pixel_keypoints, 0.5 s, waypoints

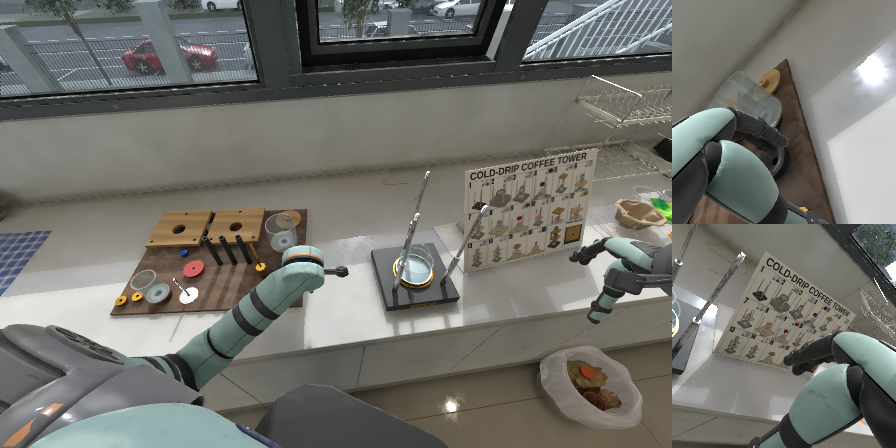R 359 86 369, 2 68 74, 38 -69 62, 81, tips 13 -10 103, 18 89 104, 3 90 105. L -76 131 664, 3 68 74, 34 69 -64, 72, tips 13 3 105, 18 -82 106, 3 -82 106. Base. Head 22 45. Camera 1455, -2 -68 -74

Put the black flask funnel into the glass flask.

R824506500 L437506605456558614434538571m500500500 B500500500
